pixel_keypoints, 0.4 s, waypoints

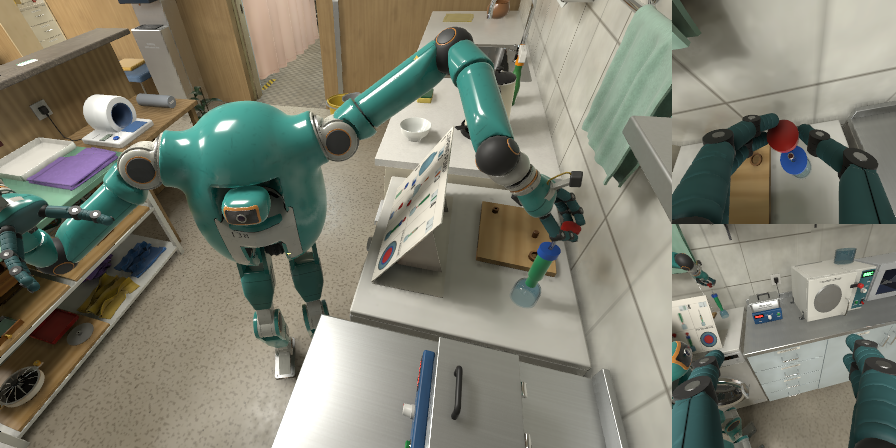R -462 42 585, 86 51 -8, -46 68 -57, 126, tips 0 -75 146, 12 74 147, -12 74 147. L 477 6 686, 78 55 28, -40 80 -46, 24, tips 0 23 145, 12 -14 146, -12 -23 146. Base. Camera 777, -7 -71 -70

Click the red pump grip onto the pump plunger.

R180482501 L691452504727512510728495499t500494499i500503499m500505499 B500500500
